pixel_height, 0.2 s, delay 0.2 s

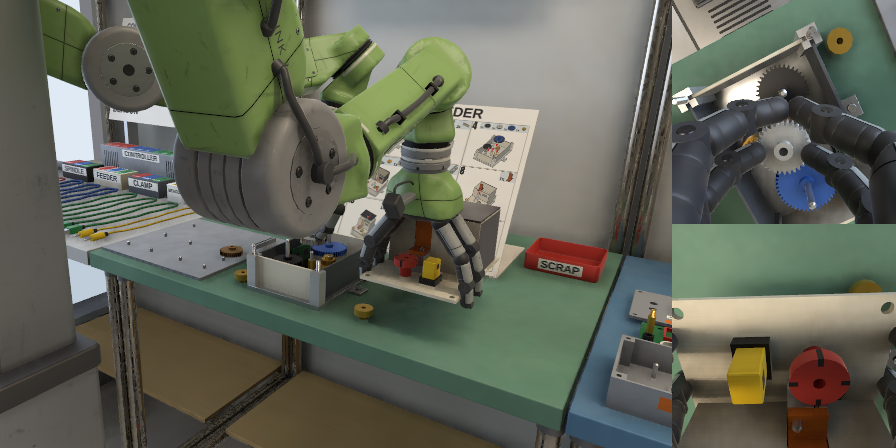R 117 269 662, 4 100 6, -85 0 53, 124, tips 18 -71 147, 18 69 147, -18 69 147, -18 -70 147. L -40 238 783, -25 96 -14, -50 -1 87, 0, tips 18 9 144, 18 -5 142, -18 -20 148, -18 20 147. Base. Camera 335, 1 29 96, 100 -3 0

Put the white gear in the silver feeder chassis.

R418276068501500499485t500528505i499458503m500450502r500558501 L303228092500500499508t500505502i500493503m500508497r500493497 B500500500
